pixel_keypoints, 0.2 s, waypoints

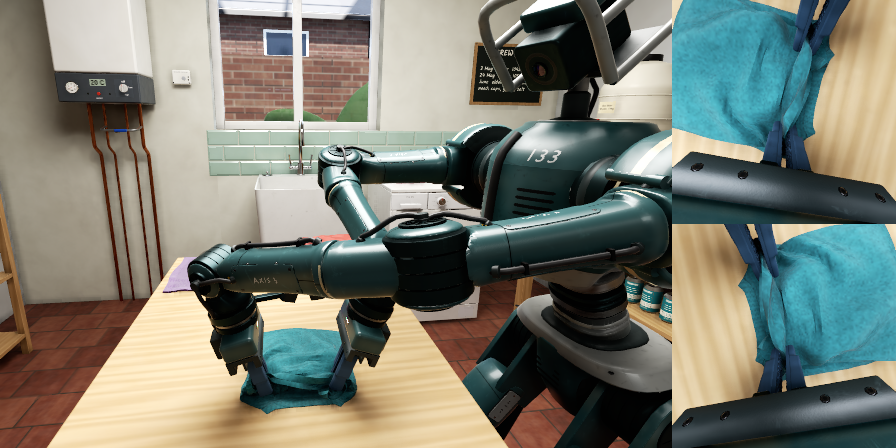R 2 251 647, -36 90 25, -13 -32 94, 7. L -114 253 633, 26 90 35, 14 32 -94, 7. Base. Camera 1230, 1 -97 -26

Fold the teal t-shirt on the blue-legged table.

R527633498501738491498714507 L402641496428746489428722506 B500500500
